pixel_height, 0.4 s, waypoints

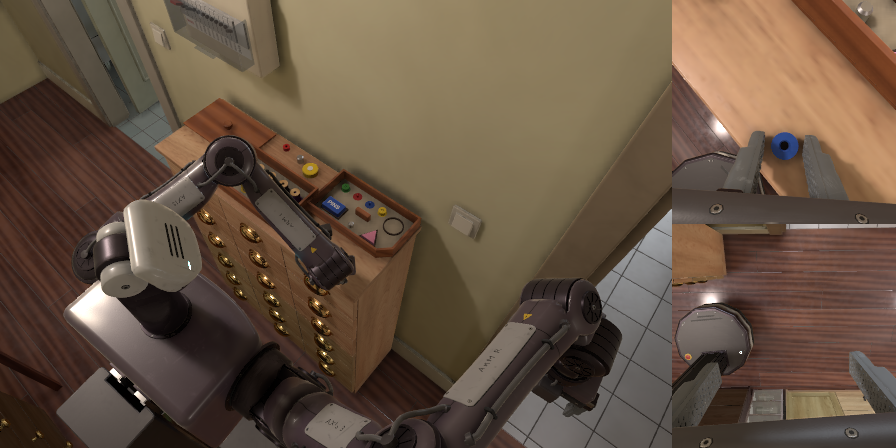R 317 808 212, 0 100 0, 80 0 -59, 110. L -36 1069 592, -4 88 48, 100 0 7, 33. Base. Camera 1087, -2 83 56, 100 2 0

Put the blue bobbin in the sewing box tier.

R534386279 L330266018500500500485 B500500500
